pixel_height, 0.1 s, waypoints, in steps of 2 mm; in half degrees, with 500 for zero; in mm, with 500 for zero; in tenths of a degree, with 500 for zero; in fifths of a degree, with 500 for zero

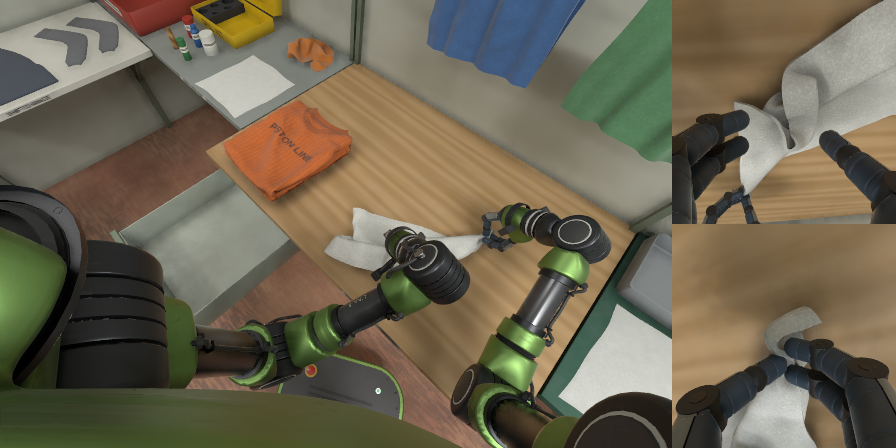R 398 693 363, -10 97 24, 48 26 -84, 0, tips 0 -6 142, 12 9 145, -12 7 145. L 159 636 272, 21 95 23, -56 -8 82, 55, tips 0 37 146, 12 -35 147, -12 -35 147. Base. Head 15 60. Camera 1557, 0 87 50, 100 0 0

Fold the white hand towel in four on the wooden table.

R495239431502501501500t500514492i500486494m500488494 L405258461499500499500t500500500i500500500m500500500 B500500500 E500500
